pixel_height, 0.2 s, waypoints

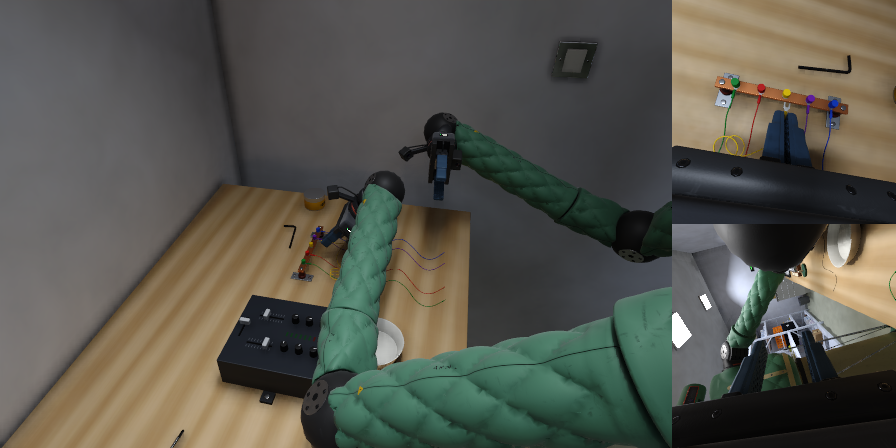R 207 525 843, -19 14 -97, 3 99 14, 41. L -38 702 890, -62 77 16, 25 0 97, 2. Camera 758, -1 59 81, 100 2 0

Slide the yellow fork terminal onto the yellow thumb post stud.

R439185234500501500500 L325241051500500500498
